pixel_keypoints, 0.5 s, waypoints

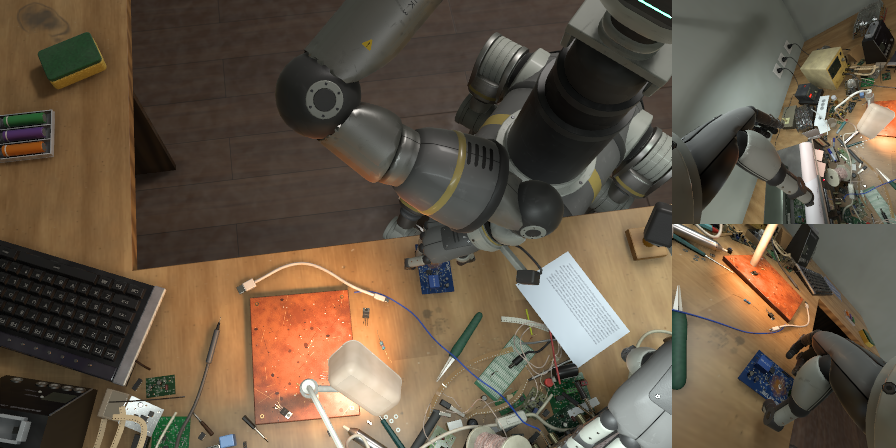R 152 61 934, -1 33 94, -99 9 -4, 42, tips 13 2 98, 13 76 99, 5 36 63, -8 34 55, -18 33 50. L 216 146 500, 0 33 94, 61 -75 26, 81, tips 13 10 103, 18 -89 104, 3 -90 105, -11 -90 102, -24 -88 86. Camera 926, 0 -33 -94

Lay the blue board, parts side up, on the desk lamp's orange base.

R610530527617561524575567524t500500500i500500500m500500500r500500501l500500500 L840750500
